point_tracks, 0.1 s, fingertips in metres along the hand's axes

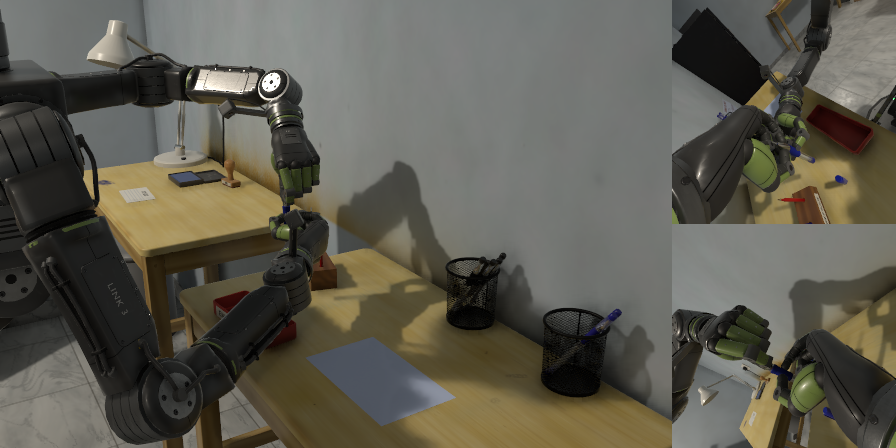R -88 -16 1269, -53 -42 74, 84 -17 51, 2, tips 17 33 107, 19 55 108, 6 45 63, -10 43 56, -22 42 51. L -83 -31 1255, 4 97 23, -24 -22 95, 0, tips 17 -35 106, 19 -56 107, 7 -44 70, -10 -40 62, -21 -40 56. Base. Camera 564, -2 -94 -33
0: (320.5, 243.7, 1.180)
1: (280.0, 215.0, 1.263)
2: (290.9, 213.0, 1.274)
3 thumb: (0.017, 0.033, 0.107)
4 index: (0.019, 0.055, 0.108)
5 middle: (0.006, 0.045, 0.063)
6 ring: (-0.010, 0.043, 0.056)
7 little: (-0.022, 0.042, 0.051)
10: (283.6, 137.1, 1.227)
11: (286.5, 204.4, 1.264)
12: (288.6, 206.7, 1.245)
13 thumb: (0.017, -0.035, 0.106)
14 index: (0.019, -0.056, 0.107)
15 middle: (0.007, -0.044, 0.070)
16 ring: (-0.010, -0.040, 0.062)
17 little: (-0.021, -0.040, 0.056)
base: (0.000, 0.000, 0.000)

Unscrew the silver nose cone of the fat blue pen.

0: (310.0, 245.0, 1.171)
1: (281.2, 214.0, 1.266)
2: (292.0, 212.6, 1.273)
3 thumb: (0.017, 0.040, 0.104)
4 index: (0.021, 0.045, 0.101)
7 little: (-0.021, 0.042, 0.051)
10: (281.9, 136.5, 1.227)
11: (284.3, 204.1, 1.263)
12: (290.4, 205.6, 1.247)
13 thumb: (0.018, -0.041, 0.103)
14 index: (0.020, -0.051, 0.105)
15 middle: (0.007, -0.044, 0.067)
16 ring: (-0.010, -0.040, 0.059)
17 little: (-0.020, -0.041, 0.055)
